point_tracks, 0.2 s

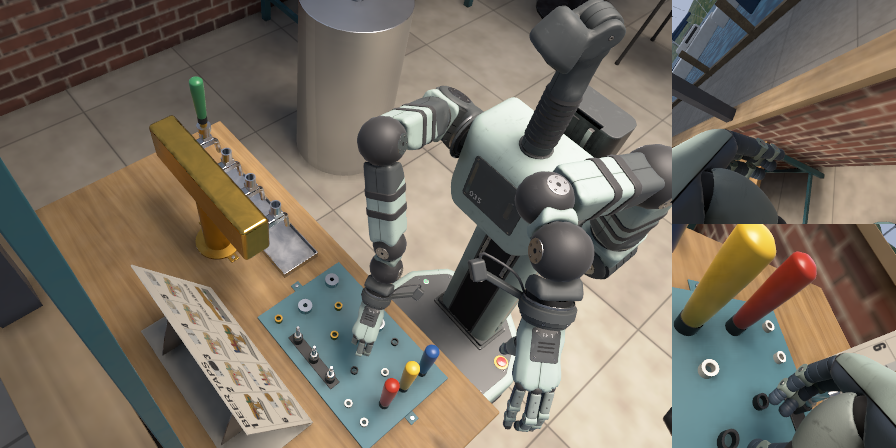R 71 270 1255, -8 57 82, -35 75 -56, 30, tips 13 18 104, 20 60 105, 5 61 105, -8 34 56. L 227 211 724, -7 58 81, 8 -81 59, 81, tips 13 10 103, 18 -89 104, 3 -89 105, -11 -90 102. Base. Camera 1237, 7 -58 -81
0: (373.1, 318.7, 1.157)
1: (369.5, 332.1, 1.269)
2: (362.5, 351.0, 1.241)
3: (0.013, 0.018, 0.104)
4: (0.020, 0.060, 0.105)
5: (0.005, 0.061, 0.105)
6: (-0.008, 0.034, 0.056)
10: (542.3, 347.3, 0.626)
11: (503.9, 347.7, 0.753)
12: (511.8, 422.7, 0.694)
13: (0.013, 0.010, 0.103)
14: (0.018, -0.089, 0.104)
15: (0.003, -0.089, 0.105)
16: (-0.011, -0.090, 0.102)
base: (0.000, 0.000, 0.000)

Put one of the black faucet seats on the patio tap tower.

0: (373.1, 319.7, 1.163)
1: (369.6, 333.0, 1.275)
2: (362.6, 351.8, 1.247)
3: (0.013, 0.019, 0.104)
6: (-0.009, 0.034, 0.056)
10: (542.3, 347.3, 0.626)
11: (503.8, 347.7, 0.753)
12: (511.8, 422.7, 0.694)
